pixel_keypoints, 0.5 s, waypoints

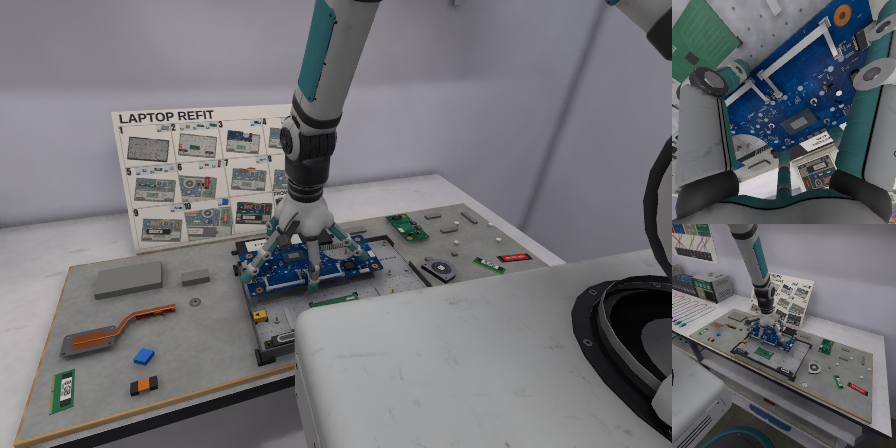R -66 68 729, -10 80 59, -36 -58 73, 126, tips 0 -70 149, 113 -36 129, 42 58 148, -42 58 148, -113 -37 129. Base. Camera 501, 5 -85 -52

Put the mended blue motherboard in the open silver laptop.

R467481503475591513456524497t500506500i500500500m499496500r502496501l500500499 B500500500
